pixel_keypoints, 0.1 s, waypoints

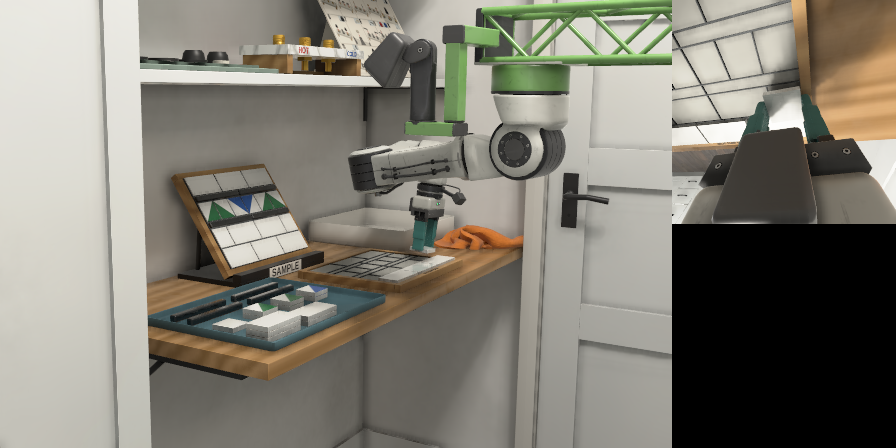R 220 52 2100, -12 98 13, 52 -5 85, 48. Base. Camera 438, 1 -99 -16

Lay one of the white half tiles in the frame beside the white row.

R592468501581538503590536499 B500500500
